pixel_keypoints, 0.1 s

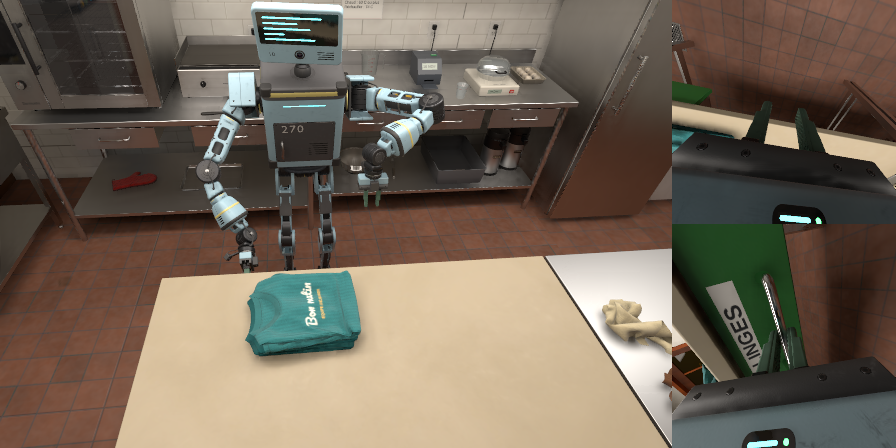R -355 244 1644, 11 91 -40, -7 41 91, 12. L 141 -84 1630, 0 84 55, 99 -6 9, 34. Base. Camera 2004, 3 -75 -67

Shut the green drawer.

R411549495410590497411592490 L536427500 B500500500
